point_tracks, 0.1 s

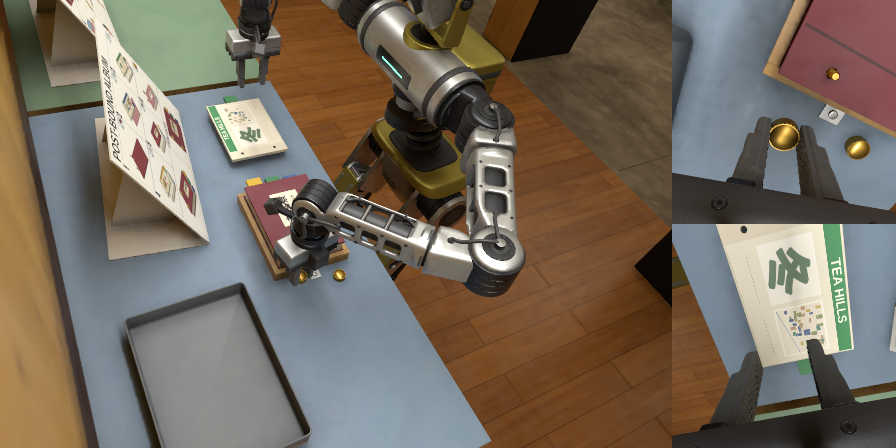R -195 -333 1240, -16 63 76, -89 25 -39, 40. L -67 97 1025, -16 63 76, 76 -41 50, 23. Base. Camera 906, 16 -63 -76
0: (252.8, 32.2, 1.149)
1: (262.7, 77.2, 1.252)
2: (238.3, 80.8, 1.229)
10: (307.6, 235.3, 0.934)
11: (309.0, 268.6, 1.036)
12: (290.9, 279.0, 1.014)
base: (0.000, 0.000, 0.000)

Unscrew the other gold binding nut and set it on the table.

0: (252.9, 32.1, 1.149)
1: (262.7, 77.1, 1.252)
2: (238.3, 80.8, 1.229)
10: (306.1, 244.4, 0.955)
11: (305.9, 277.3, 1.055)
12: (291.2, 285.7, 1.037)
